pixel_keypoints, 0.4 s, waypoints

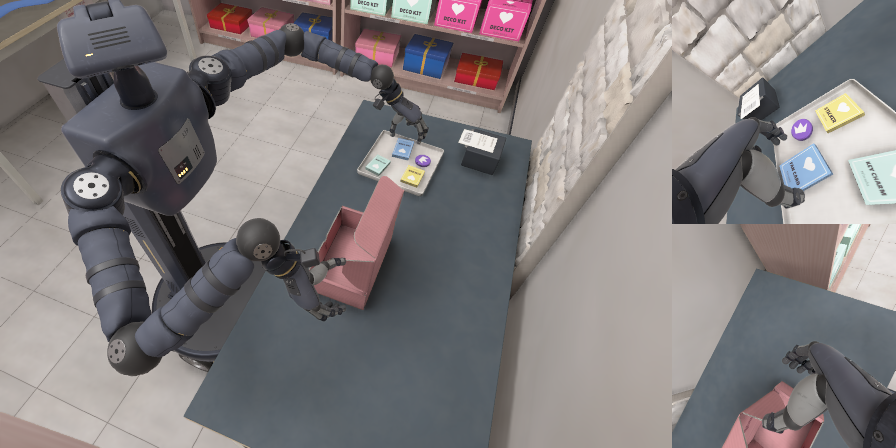R 7 125 828, 68 -3 73, -4 100 9, 81, tips 15 -1 124, 21 95 125, 4 95 125, -13 94 122, -28 95 107. L 239 -298 1378, 2 61 79, -94 -25 21, 76, tips 15 -1 124, 24 -92 125, 6 -93 125, -10 -40 66, -21 -39 60. Base. Camera 987, 1 -60 -80

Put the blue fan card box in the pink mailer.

R459604500504556500501624500t500500500i500499500m500500500r500499500l500500500 L570344533551381531581390530t500500500i500500500r500500499l500500499
